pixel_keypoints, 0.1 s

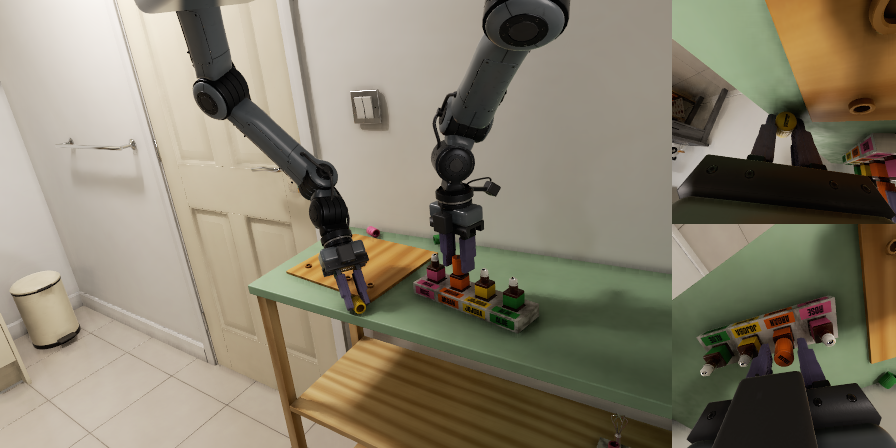R 244 75 972, 14 92 35, -56 -22 80, 38. L 44 161 1015, 30 90 -31, 95 -23 22, 24. Base. Camera 538, -14 -92 -36

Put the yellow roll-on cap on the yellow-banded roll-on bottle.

R617471500633557509609552491 L503535500525612497515616502 B500500500
